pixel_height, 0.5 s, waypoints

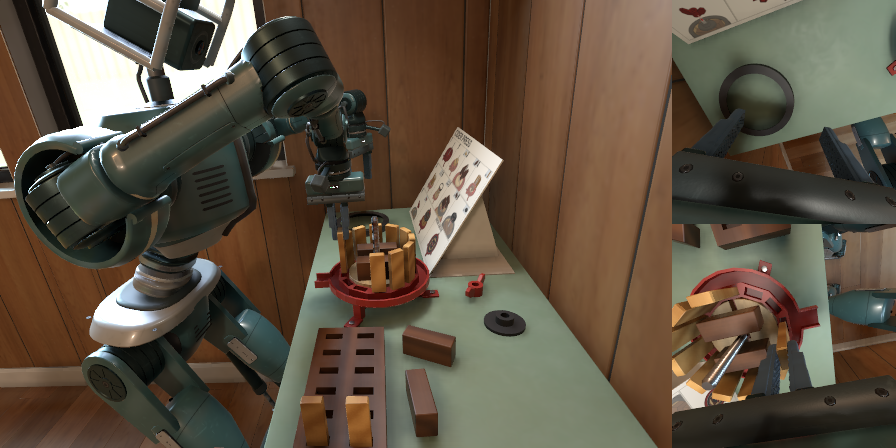R -22 324 746, 0 100 1, -100 0 7, 11. L 34 311 1081, 1 100 -1, -57 0 -82, 91. Base. Camera 480, -4 38 93, 100 10 0

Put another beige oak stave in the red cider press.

R339236149499501501489 L358178169 B500500500
